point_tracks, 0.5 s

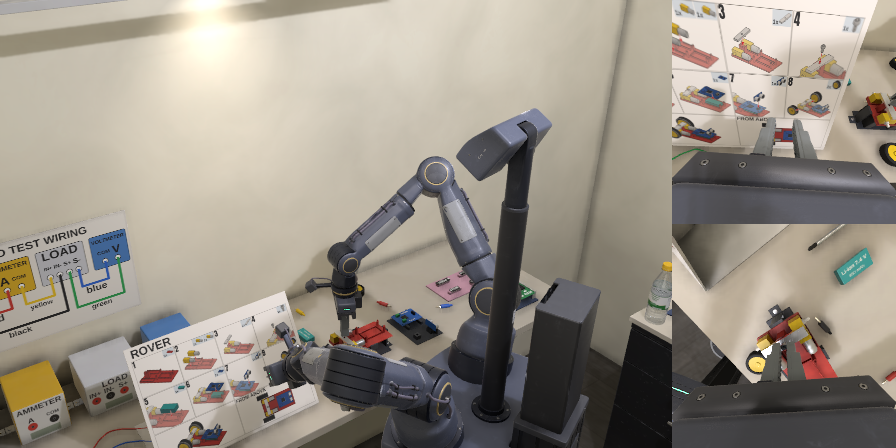R 23 285 1836, 1 88 47, -11 -46 88, 7. L -137 347 1614, -39 26 88, 85 -26 45, 23. Base. Camera 1232, -1 -88 -47
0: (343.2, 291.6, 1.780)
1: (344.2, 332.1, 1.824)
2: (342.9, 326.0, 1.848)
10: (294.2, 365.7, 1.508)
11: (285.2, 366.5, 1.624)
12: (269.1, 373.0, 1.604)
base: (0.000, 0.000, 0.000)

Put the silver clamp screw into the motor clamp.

0: (342.9, 294.9, 1.784)
1: (344.0, 334.2, 1.831)
2: (343.1, 329.7, 1.849)
10: (294.2, 365.7, 1.508)
11: (285.1, 366.5, 1.624)
12: (269.1, 373.0, 1.604)
